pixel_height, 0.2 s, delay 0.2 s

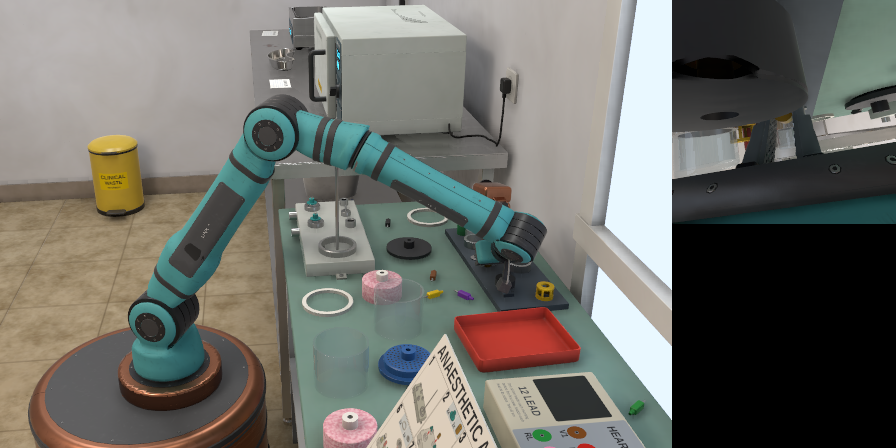R 341 819 1597, -12 63 77, -99 0 -15, 18. Base. Camera 849, 0 41 91, 100 1 0

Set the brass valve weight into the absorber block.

R486248058500500500496 B500500500
